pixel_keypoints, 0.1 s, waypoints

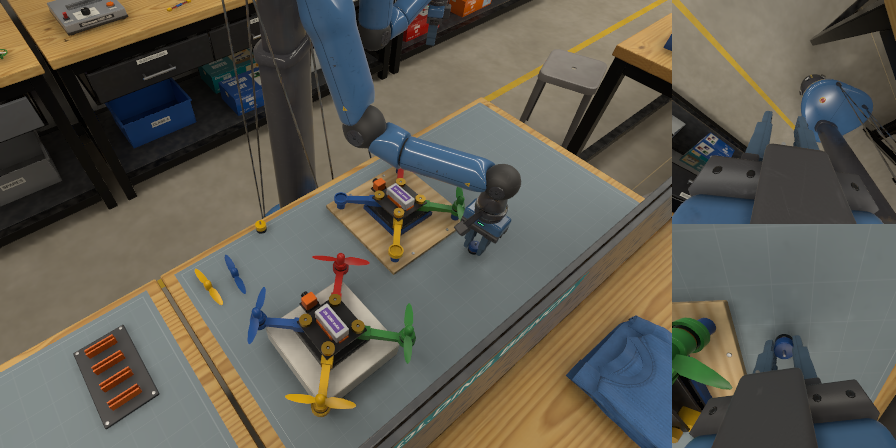R 343 52 1103, 0 62 78, 72 54 -43, 25. L 326 -639 1541, 0 62 78, -20 77 -61, 33. Base. Camera 1720, 0 -62 -78

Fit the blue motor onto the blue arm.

R654468471637513469644520479 L599169500593228500594216500 B500500500
